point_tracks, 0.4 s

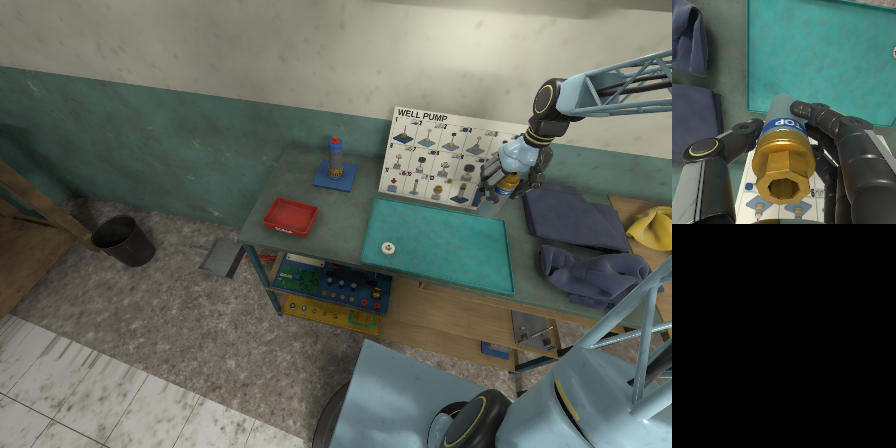R 475 -95 810, -1 59 81, -99 -14 9, 51, tips 0 -38 175, 30 16 174, 0 37 178, -30 24 177. Camera 792, 0 -59 -81
0: (522.0, 157.9, 0.713)
1: (512.2, 191.8, 0.807)
2: (486.7, 188.7, 0.813)
3: (0.000, -0.038, 0.175)
4: (0.030, 0.016, 0.174)
5: (0.000, 0.037, 0.178)
6: (-0.030, 0.024, 0.177)

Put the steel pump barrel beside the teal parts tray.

0: (517.5, 180.8, 0.765)
1: (507.0, 210.2, 0.858)
2: (487.7, 207.0, 0.865)
3: (0.000, -0.015, 0.168)
4: (0.030, 0.007, 0.170)
5: (0.000, 0.024, 0.175)
6: (-0.030, 0.012, 0.173)
